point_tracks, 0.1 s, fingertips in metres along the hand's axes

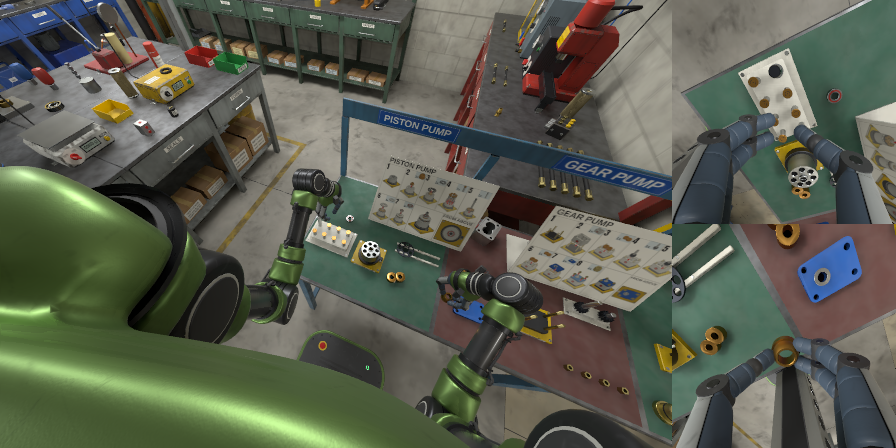R 362 231 722, 1 54 84, 66 63 -41, 19, tips 0 -18 145, 12 18 147, -12 18 147. L -21 -41 865, 0 54 84, 80 -51 32, 20, tips 0 19 145, 12 -18 146, -12 -18 146. Base. Camera 1700, 0 -53 -85
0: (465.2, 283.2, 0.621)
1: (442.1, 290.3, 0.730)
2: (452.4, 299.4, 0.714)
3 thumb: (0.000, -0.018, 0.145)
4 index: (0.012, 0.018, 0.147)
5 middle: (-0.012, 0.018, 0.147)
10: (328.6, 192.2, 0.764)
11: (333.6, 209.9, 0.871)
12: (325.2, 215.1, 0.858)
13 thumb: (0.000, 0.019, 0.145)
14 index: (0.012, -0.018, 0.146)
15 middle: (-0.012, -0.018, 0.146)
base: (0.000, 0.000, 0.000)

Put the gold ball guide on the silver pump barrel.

0: (440.5, 266.7, 0.649)
1: (423.3, 277.1, 0.756)
2: (429.2, 282.4, 0.746)
3 thumb: (0.000, -0.007, 0.141)
4 index: (0.012, 0.009, 0.144)
5 middle: (-0.012, 0.008, 0.143)
10: (328.6, 192.3, 0.764)
11: (333.6, 209.9, 0.871)
12: (325.2, 215.1, 0.858)
